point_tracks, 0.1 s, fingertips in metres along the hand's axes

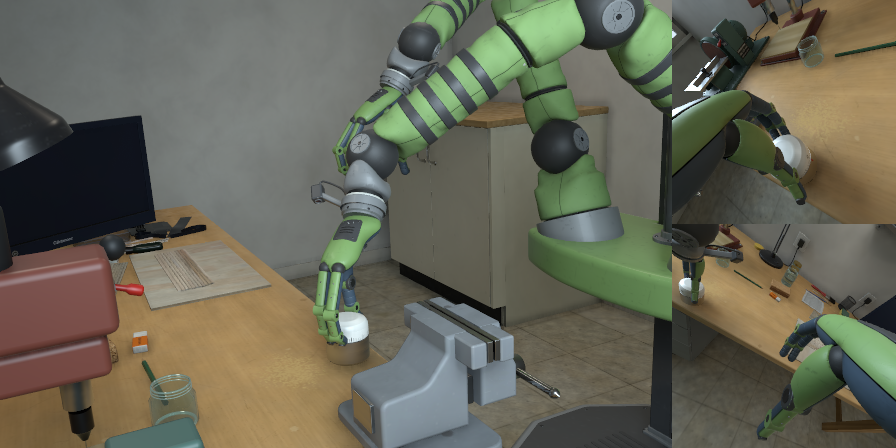R 80 -100 1248, 7 97 24, -91 16 -37, 92, tips 15 -15 145, 23 93 144, 6 93 144. L 16 143 949, 8 97 23, 38 -24 89, 69, tips 15 3 145, 23 -81 144, 6 -81 144. Camera 413, -7 -97 -24
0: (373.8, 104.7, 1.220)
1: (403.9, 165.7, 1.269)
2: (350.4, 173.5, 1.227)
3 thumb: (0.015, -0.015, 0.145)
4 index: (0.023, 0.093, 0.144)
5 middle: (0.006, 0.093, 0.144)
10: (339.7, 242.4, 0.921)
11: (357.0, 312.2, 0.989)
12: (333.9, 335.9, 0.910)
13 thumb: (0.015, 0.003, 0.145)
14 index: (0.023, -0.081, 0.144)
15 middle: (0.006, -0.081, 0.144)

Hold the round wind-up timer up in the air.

0: (373.9, 104.7, 1.220)
1: (401.9, 166.0, 1.267)
2: (352.5, 173.2, 1.229)
3 thumb: (0.015, -0.007, 0.147)
4 index: (0.023, 0.089, 0.144)
5 middle: (0.006, 0.091, 0.144)
10: (339.7, 242.5, 0.922)
11: (354.5, 314.9, 0.980)
12: (336.9, 332.9, 0.920)
13 thumb: (0.016, -0.029, 0.149)
14 index: (0.021, -0.063, 0.141)
15 middle: (0.006, -0.072, 0.142)
